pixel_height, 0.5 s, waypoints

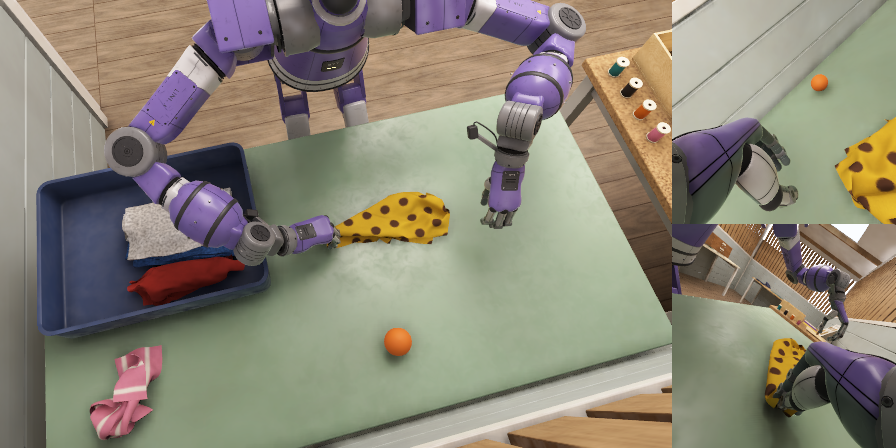R -18 1010 368, 29 95 10, 88 -31 36, 0, tips 11 45 125, 21 48 125, 1 50 127, -12 47 122. L 342 923 400, 0 100 0, 1 0 100, 29, tips 15 -25 124, 21 -69 126, 4 -69 125, -13 -70 122. Base. Camera 1040, 1 93 37, 100 -1 0

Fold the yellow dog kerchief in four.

R325236030500500500500t507528488i498484492m503490494 L445223063500495500501t500500500i500500500m500500500r500500500 B500500500
